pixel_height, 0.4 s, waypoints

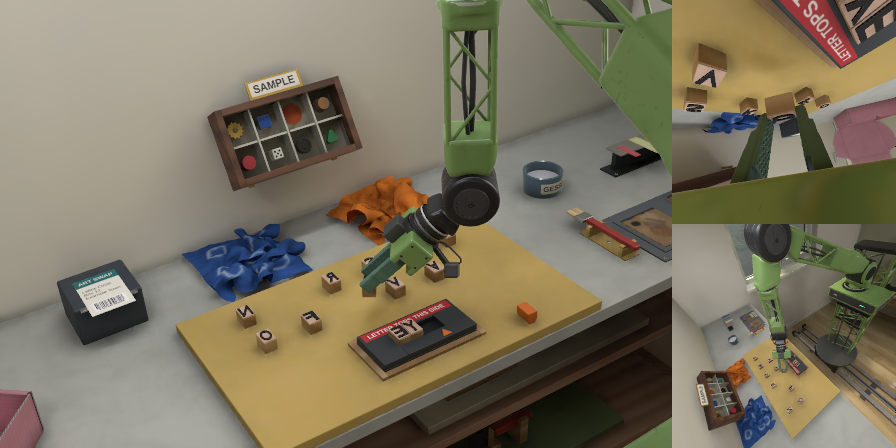R -11 847 1186, -71 70 4, -9 -3 -100, 30. Base. Camera 934, -4 52 85, 100 7 0

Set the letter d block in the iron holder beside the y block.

R371283086499535500495 B500500500
